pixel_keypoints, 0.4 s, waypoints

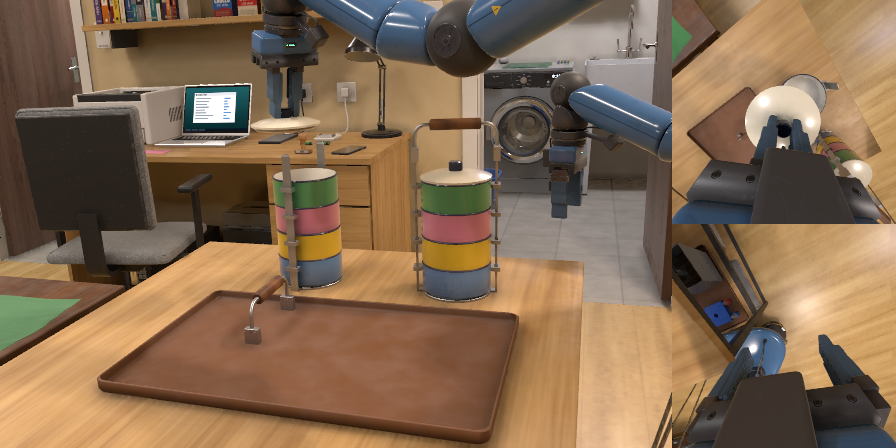R 458 -37 1422, 5 96 27, 54 -25 80, 94. L -84 -187 1164, -4 90 44, 90 -15 40, 21. Base. Camera 436, -5 -96 -27

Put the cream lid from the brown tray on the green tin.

R730382500 L463236544468341538457342547 B500500500
